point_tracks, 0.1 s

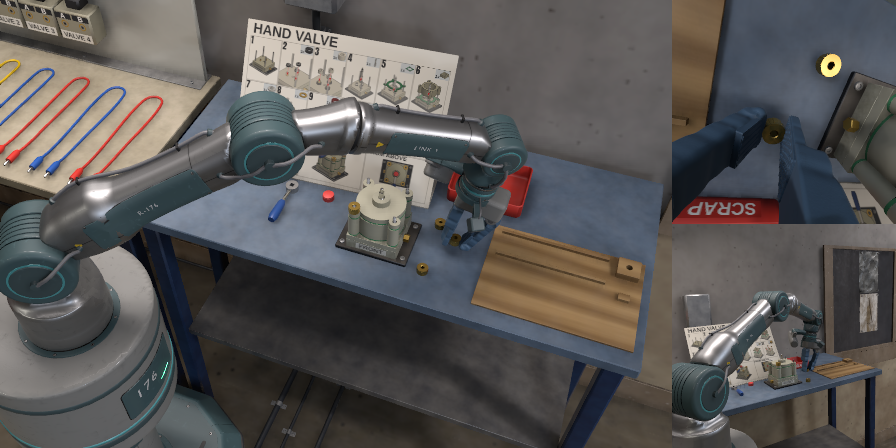R 213 24 1344, -19 60 78, -92 -39 8, 18. Base. Camera 1055, -1 -67 -75
0: (471.2, 195.3, 1.250)
1: (459.3, 239.9, 1.342)
2: (440.1, 231.7, 1.345)
base: (0.000, 0.000, 0.000)

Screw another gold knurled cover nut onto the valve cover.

0: (472.6, 174.4, 1.226)
1: (455.5, 221.9, 1.314)
2: (444.8, 220.8, 1.310)
